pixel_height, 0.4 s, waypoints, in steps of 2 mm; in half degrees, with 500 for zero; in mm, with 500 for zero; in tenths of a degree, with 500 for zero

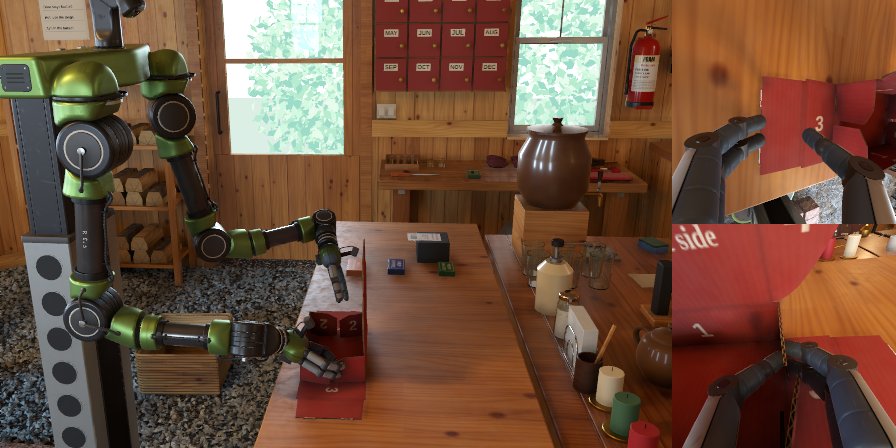R -3 788 1387, 88 48 -3, -3 0 -100, 0, tips 0 -6 143, 12 8 146, -12 8 147. L 6 774 1767, 24 86 -46, -10 -44 -89, 39, tips 0 29 146, 12 -28 146, -12 -28 147. Base. Camera 1650, 0 30 95, 100 1 0

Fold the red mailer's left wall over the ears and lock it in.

R337371424500500497500t500522487i500481491m500479489 L342298432500501500501t500500500i500500500m500500500 B500500500
